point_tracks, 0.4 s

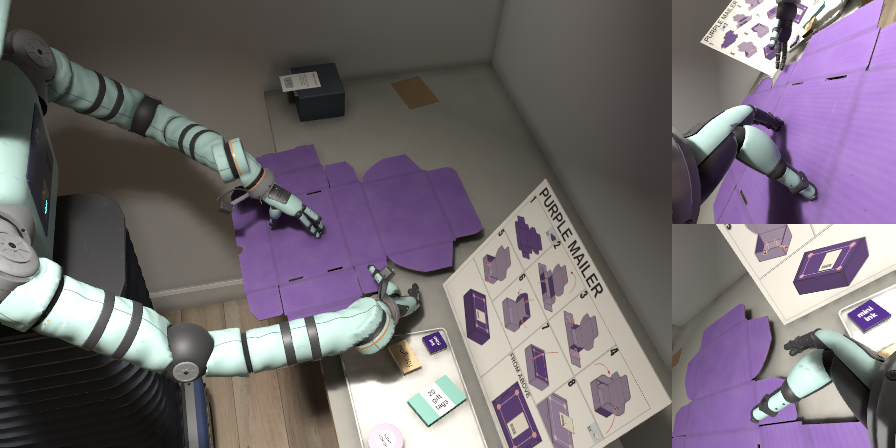R 107 104 1313, -16 -52 84, 82 41 41, 81, tips 13 -11 103, 18 89 104, 3 90 105. L -83 12 1443, 16 63 76, -94 -13 31, 81, tips 12 12 103, 17 -89 104, 4 -90 106. Base. Camera 1956, 0 -66 -75
0: (408.3, 319.1, 1.212)
1: (371.1, 268.2, 1.293)
2: (413.2, 288.7, 1.333)
3: (0.013, -0.011, 0.103)
4: (0.018, 0.089, 0.104)
5: (0.003, 0.090, 0.105)
10: (281.7, 189.7, 1.352)
11: (272.2, 225.7, 1.459)
12: (317.4, 232.0, 1.428)
13: (0.012, 0.012, 0.103)
14: (0.017, -0.089, 0.104)
15: (0.004, -0.090, 0.106)
base: (0.000, 0.000, 0.000)

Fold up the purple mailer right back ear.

0: (407.0, 315.4, 1.218)
1: (370.1, 265.0, 1.299)
2: (412.2, 285.5, 1.339)
3: (0.013, -0.010, 0.103)
10: (272.9, 191.9, 1.353)
11: (272.0, 227.6, 1.463)
12: (315.6, 230.8, 1.422)
13: (0.013, 0.010, 0.103)
15: (0.005, -0.089, 0.105)
